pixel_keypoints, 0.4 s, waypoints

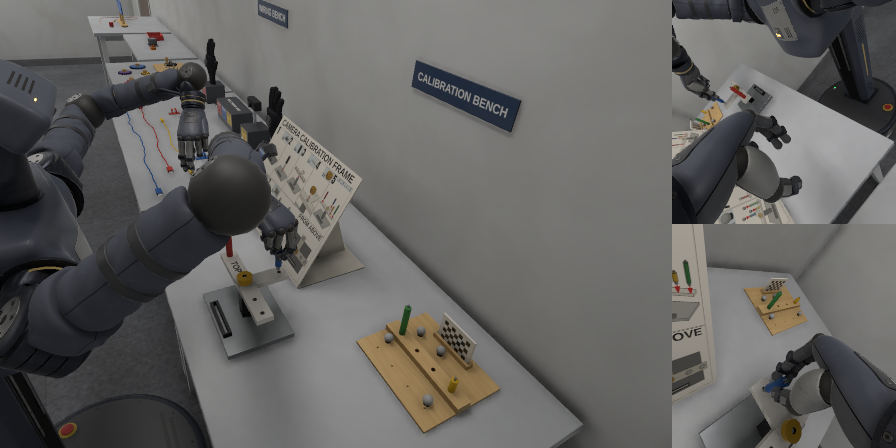R -117 56 851, -8 83 55, 86 34 -39, 5, tips 15 35 124, 24 55 126, 7 55 125, -10 43 56, -22 42 51. L -391 -168 1120, -7 83 55, -15 -56 82, 46, tips 15 -16 125, 24 -77 125, 6 -77 125, -10 -41 66, -21 -39 60. Base. Camera 683, 8 -83 -55

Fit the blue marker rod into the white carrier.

R440470502439541502446545505t503513496i498490496m499495498r500500500l500500500 L349341500356397503353415497i500500500m500500500r500500500l500500499 B500500500
